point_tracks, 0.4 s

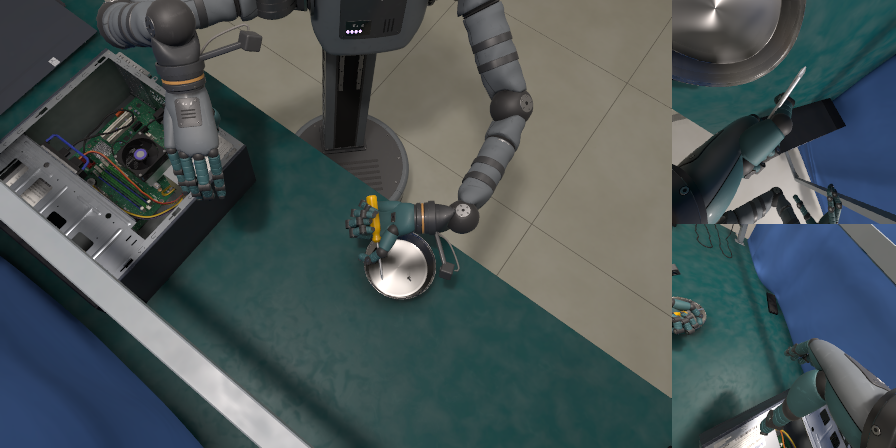R -195 -104 811, -2 35 94, 13 93 -35, 96, tips 15 -12 123, 21 106 124, 4 106 125, -13 107 122, -28 104 102. L 15 2 935, -89 -8 -45, 46 -16 -87, 0, tips 66 -90 55, 20 -42 63, 4 -46 66, -7 -33 64, -14 -30 60. Camera 1034, 2 -35 -93
0: (197.0, 118.7, 0.699)
1: (213.0, 128.2, 0.831)
2: (216.0, 191.6, 0.791)
3: (0.015, -0.012, 0.123)
4: (0.021, 0.106, 0.124)
5: (0.004, 0.106, 0.125)
6: (-0.013, 0.107, 0.122)
7: (-0.028, 0.104, 0.102)
10: (396.3, 229.4, 0.989)
11: (345.5, 223.5, 0.926)
12: (340.4, 225.2, 0.944)
13: (0.066, -0.090, 0.055)
14: (0.020, -0.042, 0.063)
15: (0.004, -0.046, 0.066)
16: (-0.007, -0.033, 0.064)
17: (-0.014, -0.030, 0.060)

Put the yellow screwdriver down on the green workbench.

0: (197.1, 118.5, 0.699)
1: (213.2, 128.0, 0.831)
2: (216.2, 191.4, 0.791)
10: (383.9, 240.2, 1.013)
11: (332.5, 225.7, 0.960)
12: (328.1, 229.4, 0.976)
13: (0.064, -0.092, 0.052)
15: (0.004, -0.047, 0.065)
16: (-0.010, -0.035, 0.060)
17: (-0.011, -0.030, 0.060)
